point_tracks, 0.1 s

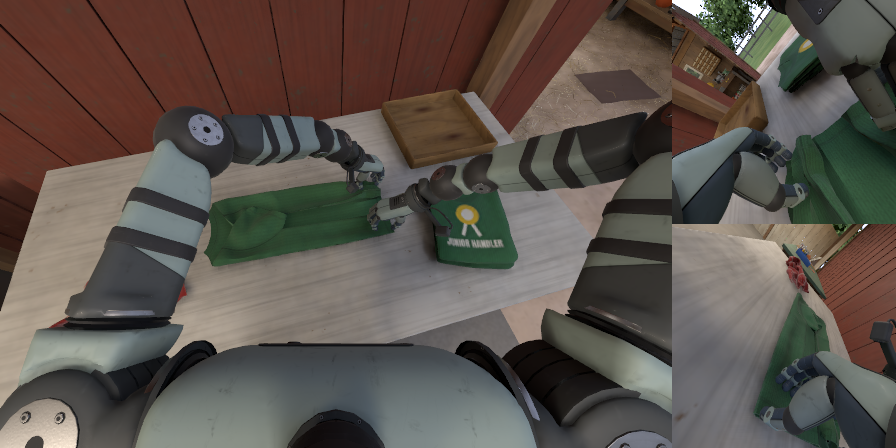R 127 7 663, 0 47 88, -100 -5 2, 32, tips 12 17 105, 18 61 106, 3 61 105, -11 62 102. L 93 -114 723, 0 47 88, -91 37 -20, 34, tips 12 -16 105, 18 -62 106, 3 -62 105, -10 -63 102. Base. Head 0 62. Camera 1411, 0 -47 -88
0: (393.4, 200.2, 0.557)
1: (393.8, 226.0, 0.662)
2: (373.9, 225.0, 0.664)
3: (0.012, 0.017, 0.105)
4: (0.018, 0.061, 0.106)
5: (0.003, 0.061, 0.105)
6: (-0.011, 0.062, 0.102)
10: (373.4, 152.9, 0.617)
11: (359.4, 186.2, 0.718)
12: (376.1, 179.7, 0.728)
13: (0.012, -0.016, 0.105)
14: (0.018, -0.062, 0.106)
15: (0.003, -0.062, 0.105)
16: (-0.010, -0.063, 0.102)
base: (0.000, 0.000, 0.000)
head: (0.001, 1.082)

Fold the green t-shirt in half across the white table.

0: (393.0, 200.6, 0.559)
1: (393.5, 226.3, 0.664)
2: (373.6, 225.3, 0.665)
5: (0.003, 0.062, 0.105)
10: (373.3, 153.6, 0.619)
11: (359.4, 186.7, 0.720)
12: (376.0, 180.2, 0.730)
